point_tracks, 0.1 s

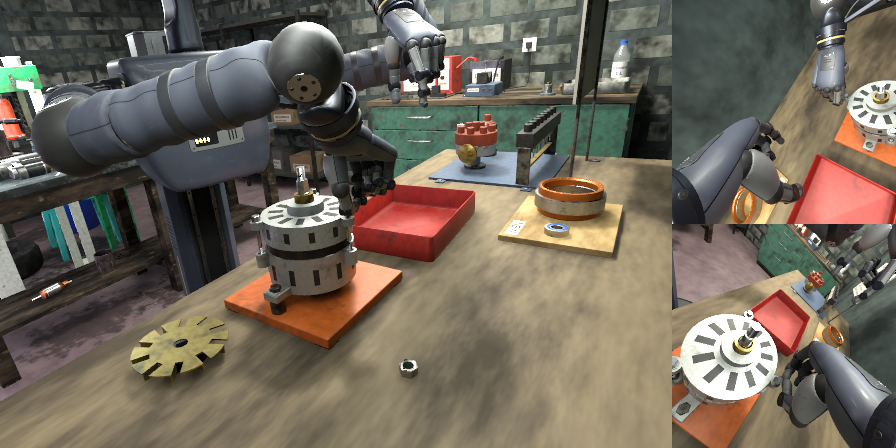R 26 -10 561, 10 93 37, 46 -37 81, 0, tips 16 43 103, 19 54 108, 7 44 66, -10 42 58, -22 42 52. L 118 -205 681, 9 92 37, -39 -31 87, 45, tips 15 -6 125, 15 -87 125, 6 -44 74, -10 -40 66, -21 -39 60. Camera 345, -9 -92 -37
0: (346.4, 124.2, 0.517)
1: (351.1, 217.9, 0.553)
2: (357.5, 212.6, 0.569)
3: (0.016, 0.043, 0.103)
4: (0.019, 0.054, 0.108)
5: (0.007, 0.044, 0.066)
6: (-0.010, 0.042, 0.058)
7: (-0.022, 0.042, 0.052)
10: (406.3, 13.9, 0.636)
11: (397.8, 95.1, 0.709)
12: (419.4, 97.1, 0.653)
13: (0.015, -0.006, 0.125)
14: (0.015, -0.087, 0.125)
15: (0.006, -0.044, 0.074)
16: (-0.010, -0.040, 0.066)
17: (-0.021, -0.039, 0.060)

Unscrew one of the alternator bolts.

0: (338.8, 125.9, 0.519)
1: (339.3, 219.4, 0.555)
2: (353.6, 213.5, 0.571)
3: (0.018, 0.031, 0.107)
4: (0.018, 0.063, 0.108)
5: (0.007, 0.045, 0.073)
6: (-0.010, 0.040, 0.065)
7: (-0.021, 0.039, 0.059)
10: (403.0, 12.8, 0.636)
11: (395.1, 94.3, 0.708)
12: (416.5, 96.1, 0.652)
14: (0.015, -0.088, 0.125)
16: (-0.010, -0.041, 0.066)
